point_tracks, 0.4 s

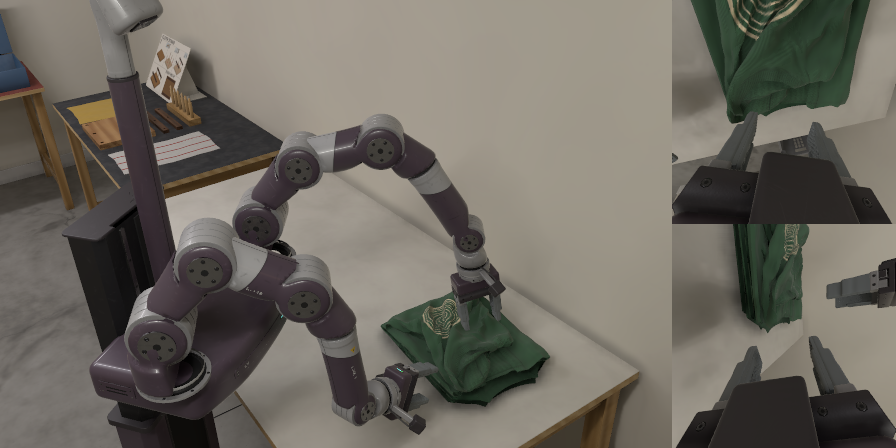R 184 329 1377, 68 1 74, 24 -95 -21, 60. L 322 209 1488, 22 85 48, 95 -29 7, 63. Base. Camera 1137, -6 -86 -50
0: (388.0, 392.7, 1.289)
1: (418.8, 399.9, 1.386)
2: (429.3, 365.0, 1.369)
10: (473.3, 273.2, 1.430)
11: (497.2, 311.3, 1.491)
12: (462.1, 322.5, 1.485)
base: (0.000, 0.000, 0.000)

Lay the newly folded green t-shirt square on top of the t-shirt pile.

0: (387.9, 392.6, 1.289)
1: (418.8, 399.9, 1.386)
2: (429.3, 364.9, 1.369)
10: (480.3, 256.8, 1.460)
11: (508.3, 294.6, 1.516)
12: (468.0, 305.3, 1.519)
